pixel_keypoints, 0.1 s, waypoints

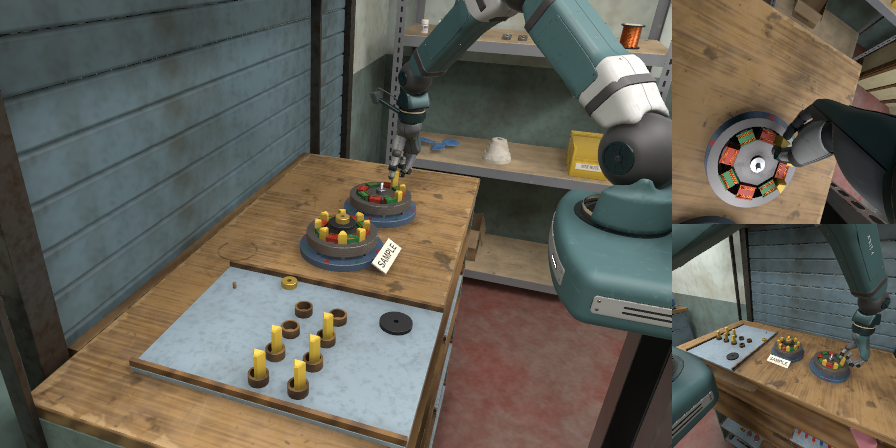R 140 -118 1301, -41 91 -5, 49 27 83, 0, tips 16 43 123, 17 65 108, 6 43 74. Base. Camera 571, 3 -89 -46

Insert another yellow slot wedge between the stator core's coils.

R576364502553428503557432503t502513495i501495500m500500499 B500500500
